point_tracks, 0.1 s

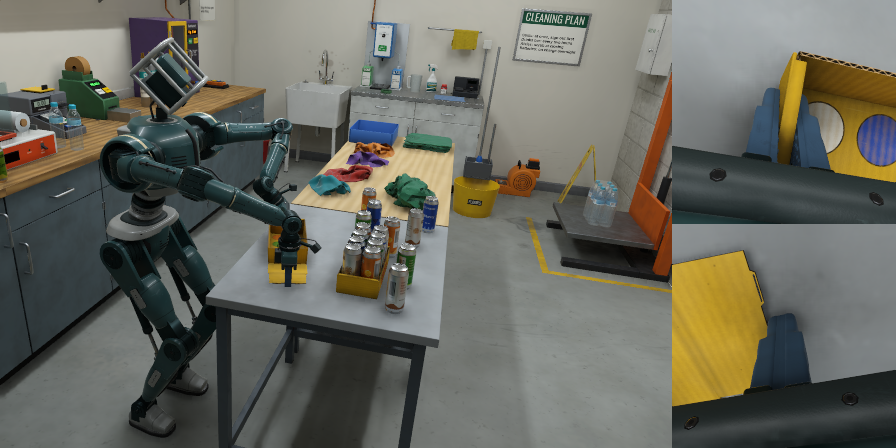R -152 186 1676, -7 92 38, 9 39 -92, 0. L -152 11 2040, 57 73 38, 9 40 -91, 9. Base. Camera 1659, 7 -92 -39
0: (288.4, 247.4, 1.630)
1: (287.0, 280.0, 1.685)
2: (287.0, 283.1, 1.667)
10: (276.7, 202.6, 1.995)
11: (295.7, 227.4, 2.027)
12: (295.5, 224.3, 2.054)
base: (0.000, 0.000, 0.000)

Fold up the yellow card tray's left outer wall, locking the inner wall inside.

0: (289.0, 244.4, 1.636)
1: (287.3, 277.0, 1.691)
2: (287.4, 280.1, 1.673)
10: (276.2, 205.7, 2.002)
11: (295.2, 230.1, 2.035)
12: (295.0, 227.2, 2.060)
